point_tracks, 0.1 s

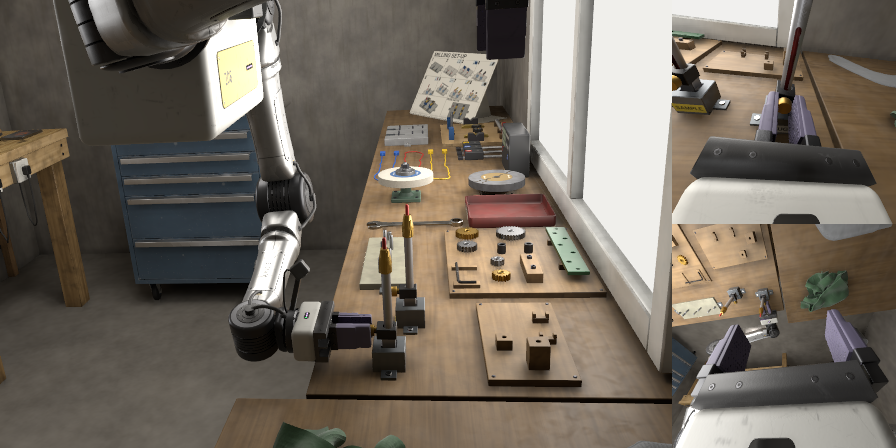R 182 -201 746, 7 94 33, -10 33 -94, 94. L 43 164 1032, 99 -2 -15, -13 41 -90, 17. Camera 555, -7 -94 -33
0: (499.7, -75.4, 0.706)
1: (492.3, 38.2, 0.799)
2: (505.1, 46.5, 0.692)
10: (286.4, 329.5, 1.049)
11: (361.6, 336.4, 1.015)
12: (363.8, 323.3, 1.048)

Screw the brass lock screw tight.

0: (499.7, -75.3, 0.707)
1: (492.3, 38.2, 0.799)
2: (505.1, 46.6, 0.693)
10: (286.6, 329.3, 1.050)
11: (362.1, 335.0, 1.020)
12: (363.6, 323.7, 1.045)
